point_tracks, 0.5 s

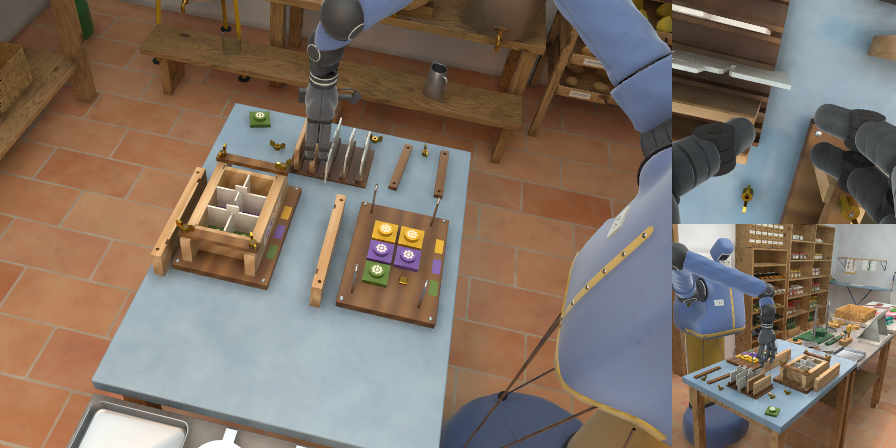R -43 -184 1490, -9 66 74, -4 74 -67, 41, tips 0 -32 177, 15 31 178, -15 31 178. Base. Camera 1108, 9 -66 -75
0: (320.1, 102.5, 1.401)
1: (317.1, 135.4, 1.510)
2: (315.7, 152.7, 1.470)
3: (0.000, -0.032, 0.177)
4: (0.015, 0.031, 0.178)
5: (-0.015, 0.031, 0.178)
base: (0.000, 0.000, 0.000)

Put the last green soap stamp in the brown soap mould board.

0: (287.2, 74.5, 1.484)
1: (285.4, 107.1, 1.594)
2: (285.2, 123.1, 1.554)
